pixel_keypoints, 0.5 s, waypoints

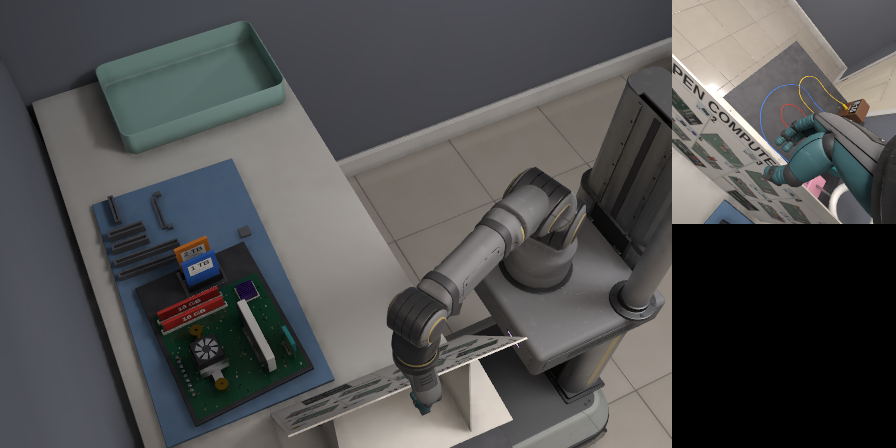R 121 243 1186, -18 13 97, 35 93 -6, 31, tips 13 18 105, 20 61 106, 5 61 105. Base. Camera 1398, -2 -58 -81

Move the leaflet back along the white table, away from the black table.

R594747533565716530577761530t500500500i500500499m500500500 B500500500
